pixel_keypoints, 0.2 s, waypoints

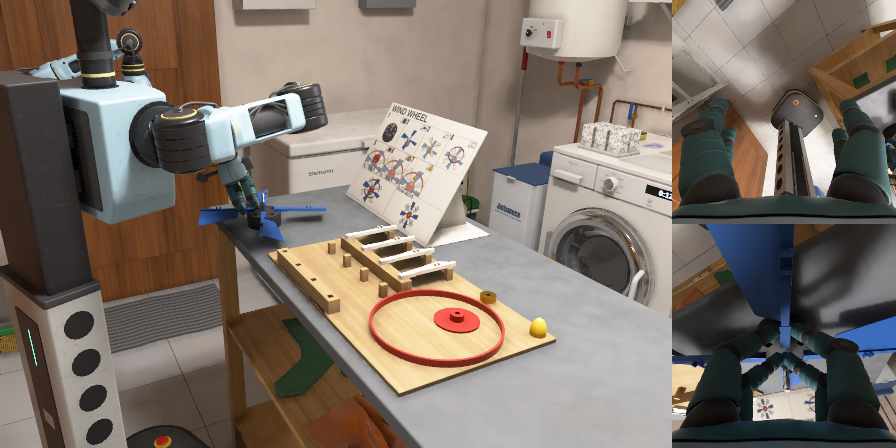R -222 -47 1453, 34 84 42, -8 -42 90, 8, tips 19 -11 130, 19 13 131, -19 6 129, -19 -7 129. L -554 -285 1606, 0 93 37, 99 5 -11, 112, tips 19 66 131, 19 -66 131, -19 -66 131, -19 66 131. Base. Camera 553, 0 -93 -37

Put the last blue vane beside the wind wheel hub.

R394409500413476497413467503t500492500i500506500m500509500r500492500 L299284500 B500500500
